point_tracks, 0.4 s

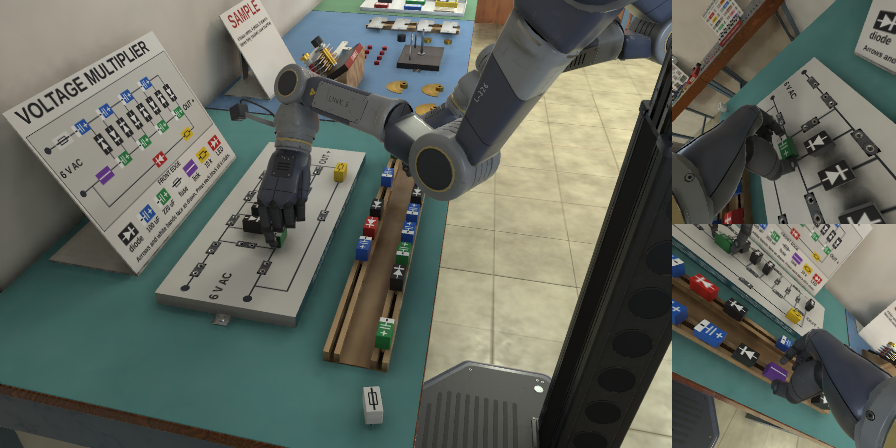R 165 -102 1083, 0 82 57, -97 -14 19, 16, tips 15 25 124, 15 68 126, 7 43 74, -10 40 66, -22 39 60. L -97 14 933, 0 82 57, 24 -56 80, 19, tips 15 -23 125, 15 -70 125, 7 -45 63, -10 -43 56, -22 -41 51. Base. Camera 583, 0 -82 -57
0: (426.5, 112.2, 1.015)
1: (429.7, 171.4, 1.079)
2: (411.2, 169.2, 1.086)
3: (0.015, 0.025, 0.124)
4: (0.015, 0.068, 0.126)
5: (0.007, 0.043, 0.074)
6: (-0.010, 0.040, 0.066)
7: (-0.022, 0.039, 0.060)
10: (272.2, 168.0, 0.864)
11: (280.6, 224.6, 0.948)
12: (273.1, 238.0, 0.917)
13: (0.015, -0.023, 0.125)
14: (0.015, -0.070, 0.125)
15: (0.007, -0.045, 0.063)
16: (-0.010, -0.043, 0.056)
17: (-0.022, -0.041, 0.051)
base: (0.000, 0.000, 0.000)

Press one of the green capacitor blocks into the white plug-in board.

0: (425.0, 119.8, 1.024)
1: (426.5, 177.8, 1.089)
2: (412.9, 176.2, 1.094)
3: (0.015, 0.030, 0.124)
4: (0.015, 0.061, 0.125)
5: (0.006, 0.043, 0.074)
6: (-0.010, 0.040, 0.065)
7: (-0.021, 0.039, 0.059)
10: (271.4, 156.5, 0.851)
11: (281.1, 213.5, 0.939)
12: (271.5, 229.6, 0.901)
13: (0.015, -0.016, 0.125)
14: (0.015, -0.078, 0.125)
15: (0.007, -0.044, 0.065)
16: (-0.010, -0.042, 0.058)
17: (-0.022, -0.040, 0.052)
